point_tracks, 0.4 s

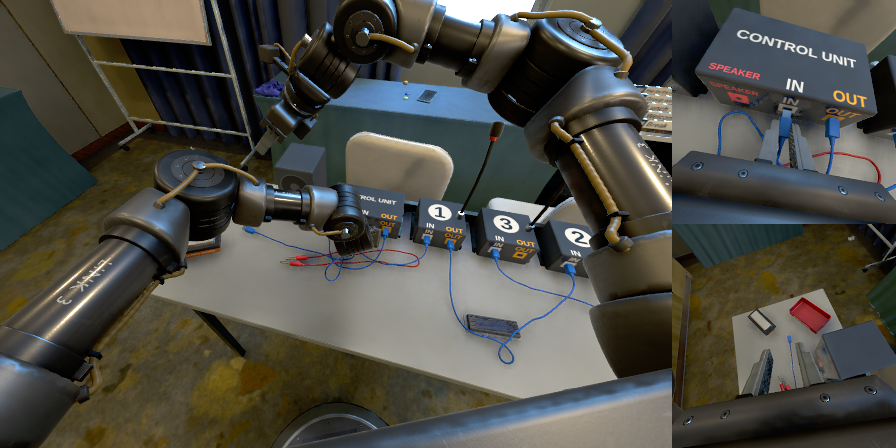R -139 -166 523, -62 33 71, 34 -70 63, 33. L 71 23 734, 17 -1 98, 97 19 -17, 15. Base. Head -9 48. Camera 610, 0 -67 -74
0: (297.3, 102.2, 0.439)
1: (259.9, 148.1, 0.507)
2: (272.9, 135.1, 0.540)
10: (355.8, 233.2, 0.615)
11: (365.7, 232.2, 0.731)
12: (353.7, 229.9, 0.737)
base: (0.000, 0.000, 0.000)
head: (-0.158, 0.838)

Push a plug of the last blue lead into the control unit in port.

0: (297.3, 102.1, 0.439)
1: (259.9, 148.1, 0.507)
2: (273.0, 135.1, 0.540)
10: (357.2, 228.0, 0.628)
11: (364.6, 226.7, 0.744)
12: (357.8, 225.4, 0.748)
head: (-0.156, 0.839)
